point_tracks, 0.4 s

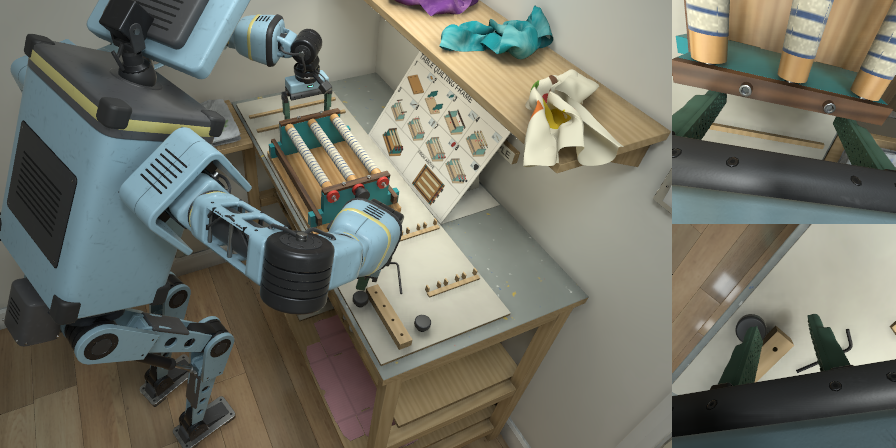R 60 111 1183, -12 55 83, 15 -81 56, 48. L -82 -310 1518, -3 70 72, -91 27 -30, 110. Base. Camera 992, 3 -70 -71
0: (371.2, 245.2, 1.084)
1: (359.9, 286.6, 1.164)
2: (363.7, 260.0, 1.202)
10: (305.9, 76.4, 1.432)
11: (284.9, 118.9, 1.498)
12: (327.3, 109.3, 1.537)
base: (0.000, 0.000, 0.000)

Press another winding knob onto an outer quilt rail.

0: (364.4, 253.2, 1.083)
1: (362.1, 301.8, 1.145)
2: (359.1, 276.9, 1.193)
10: (305.9, 76.3, 1.432)
11: (284.9, 118.9, 1.498)
12: (327.3, 109.3, 1.537)
